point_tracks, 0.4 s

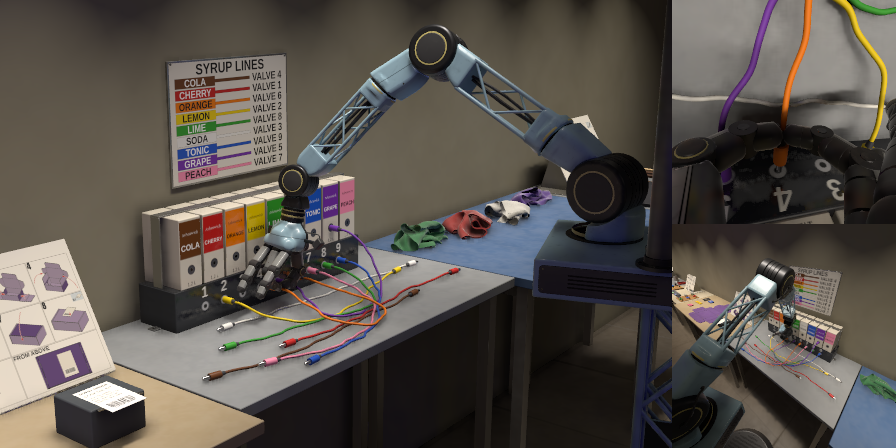R -141 164 2367, -18 98 11, -58 -2 -81, 0, tips 0 -14 158, 30 109 169, 0 9 160, -30 109 169. Base. Camera 781, 0 -97 -24
0: (287.0, 241.7, 2.354)
1: (281.2, 288.3, 2.375)
2: (276.2, 288.6, 2.359)
3: (0.000, -0.014, 0.158)
4: (0.030, 0.109, 0.169)
5: (0.000, 0.009, 0.160)
6: (-0.030, 0.109, 0.169)
base: (0.000, 0.000, 0.000)

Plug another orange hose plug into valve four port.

0: (286.7, 241.5, 2.356)
1: (280.8, 288.0, 2.377)
2: (275.8, 288.3, 2.361)
3: (0.000, -0.010, 0.156)
4: (0.030, 0.108, 0.169)
5: (0.000, 0.003, 0.157)
6: (-0.030, 0.108, 0.169)
